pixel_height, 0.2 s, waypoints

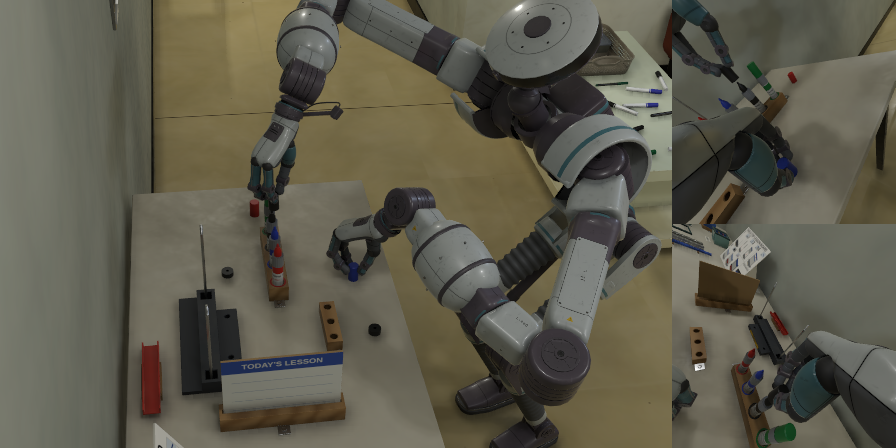R -93 1182 1602, -1 100 0, -63 -1 -78, 12, tips 22 41 152, 34 72 154, 9 74 154. L 95 1344 1546, -1 100 0, 93 1 -36, 13, tips 21 -41 153, 34 -75 155, 8 -75 154. Base. Camera 1384, 2 62 78, 100 -4 0

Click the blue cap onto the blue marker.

R271193194500500500488t503532487i496485494m498483492 L354265040500500500487t503476492i498512496m500510496 B500500500
